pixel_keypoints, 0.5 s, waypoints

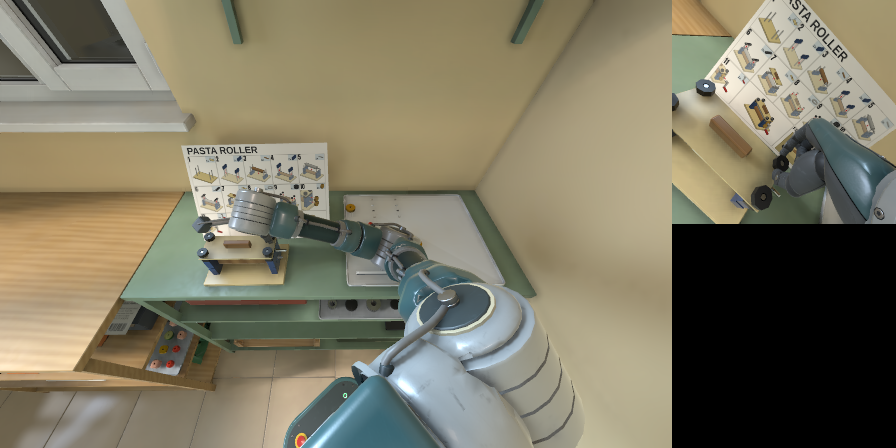R -185 29 617, 1 64 77, -23 -75 62, 10, tips 14 29 124, 15 65 126, 6 44 65, -10 40 58, -21 40 53. Base. Head -39 50. Camera 618, 0 -64 -77

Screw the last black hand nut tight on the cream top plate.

R421469498438520502428510496t500493500i501506500m500500504r500500503l501499503 B500500500
